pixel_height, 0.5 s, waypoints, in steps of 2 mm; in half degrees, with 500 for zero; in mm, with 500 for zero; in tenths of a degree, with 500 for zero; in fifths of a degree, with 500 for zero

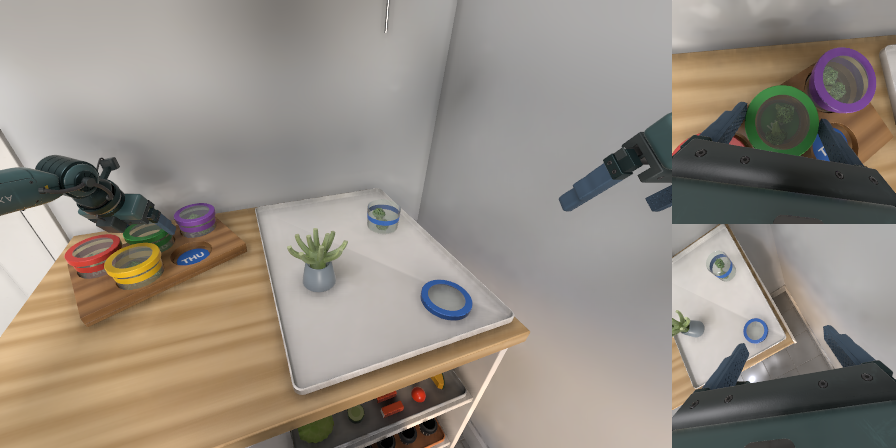R 348 168 314, -3 85 53, 100 2 3, 105. L -433 366 545, 2 84 53, 100 0 -4, 98. Base. Head 12 33. Camera 1278, 0 54 84, 100 0 0

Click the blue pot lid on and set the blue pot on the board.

R543233520 L139210479500500500503 B500500500
